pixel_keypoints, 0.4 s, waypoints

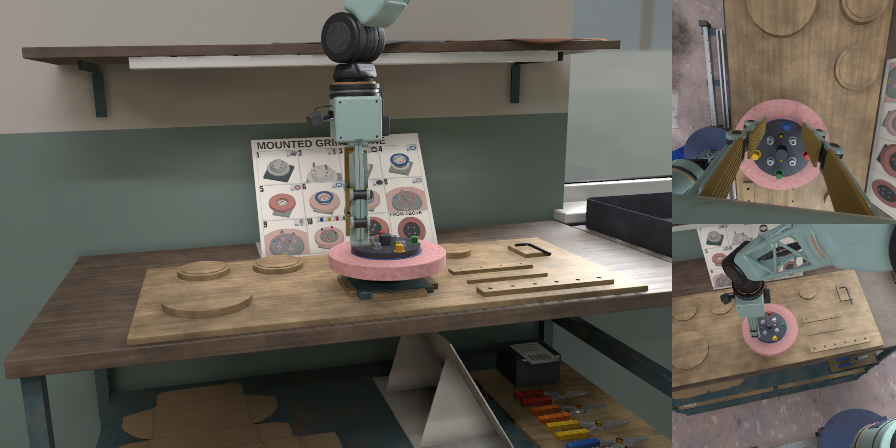R 38 7 1161, 2 98 21, -9 -21 97, 70. Base. Camera 381, -3 -98 -21

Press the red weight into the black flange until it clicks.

R525361438529471437523457442 B500500500
